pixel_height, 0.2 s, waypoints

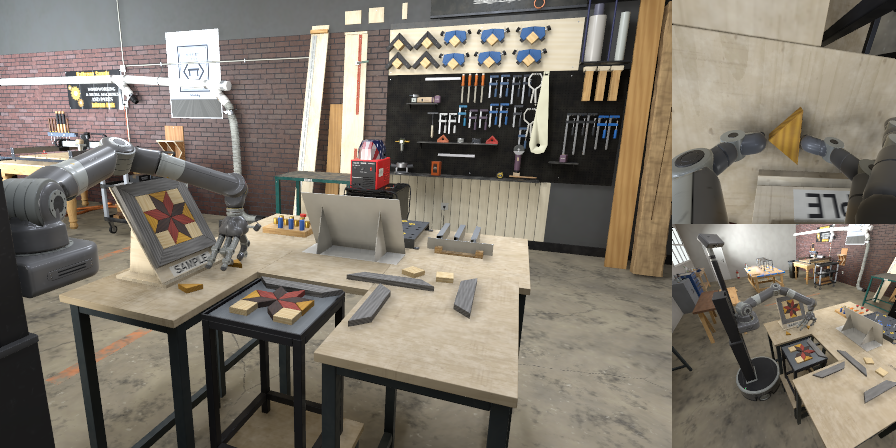R -371 527 1555, -2 100 -6, -32 -6 -95, 42, tips 0 -34 158, 30 125 157, 0 31 160, -30 125 157. Base. Camera 543, 0 24 97, 100 -1 0

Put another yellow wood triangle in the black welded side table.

R234260016500499500491t500505500i500500500m500495500r500500500 B500500500
